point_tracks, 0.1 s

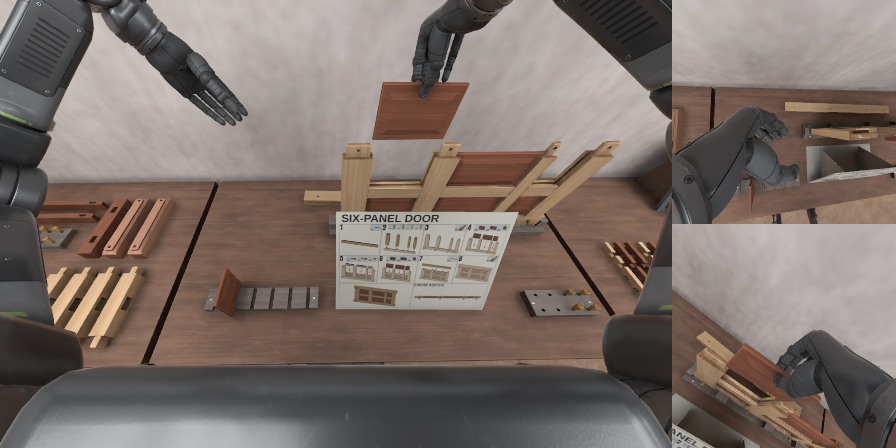R 161 -257 418, -1 57 82, -12 -82 56, 4, tips 16 36 125, 22 54 126, 4 55 125, -13 54 121, -27 51 109. L -200 -230 447, 67 66 33, 18 29 -94, 50, tips 15 -14 125, 21 -79 126, 4 -79 126, -12 -80 122, -27 -82 109. Base. Head 0 55. Camera 672, 0 -57 -82
0: (448.7, -5.2, 0.320)
1: (423.3, 88.3, 0.412)
2: (418.9, 82.2, 0.425)
3: (0.016, 0.036, 0.125)
4: (0.022, 0.054, 0.126)
5: (0.004, 0.055, 0.125)
6: (-0.013, 0.054, 0.121)
7: (-0.027, 0.051, 0.109)
10: (180.7, 52.6, 0.407)
11: (230.4, 103.8, 0.414)
12: (238.8, 110.8, 0.480)
13: (0.015, -0.014, 0.125)
14: (0.021, -0.079, 0.126)
15: (0.004, -0.079, 0.126)
16: (-0.012, -0.080, 0.122)
17: (-0.027, -0.082, 0.109)
base: (0.000, 0.000, 0.000)
head: (-0.001, 0.958)

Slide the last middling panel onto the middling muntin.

0: (448.6, -6.1, 0.319)
1: (422.9, 87.3, 0.412)
2: (419.2, 82.2, 0.423)
3: (0.017, 0.056, 0.117)
4: (0.020, 0.040, 0.119)
5: (0.004, 0.053, 0.124)
6: (-0.012, 0.050, 0.120)
7: (-0.028, 0.052, 0.109)
10: (180.6, 52.6, 0.407)
11: (230.3, 103.9, 0.413)
12: (238.8, 110.8, 0.479)
15: (0.004, -0.079, 0.125)
